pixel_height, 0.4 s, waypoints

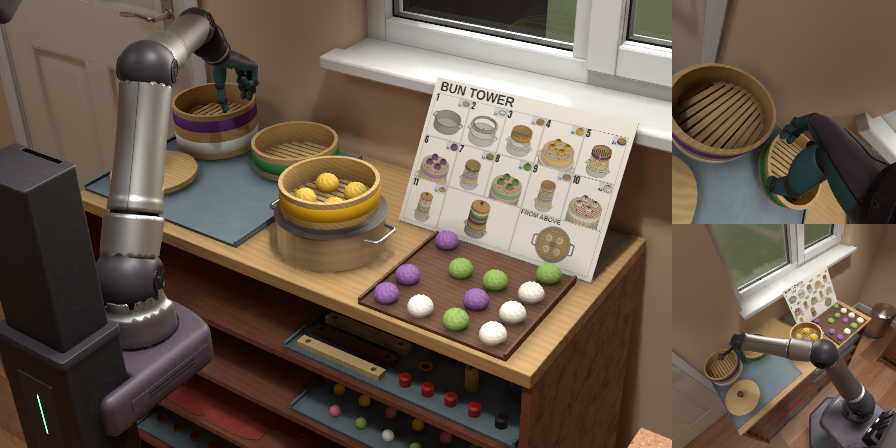R -263 877 1994, 2 100 -2, 53 1 85, 61, tips 15 9 124, 23 85 125, 7 84 125, -10 40 66, -21 39 60. Base. Camera 1045, -2 52 86, 100 5 0

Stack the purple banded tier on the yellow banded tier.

R207088149503463503499t500500500m500499500l500500500 B500500500
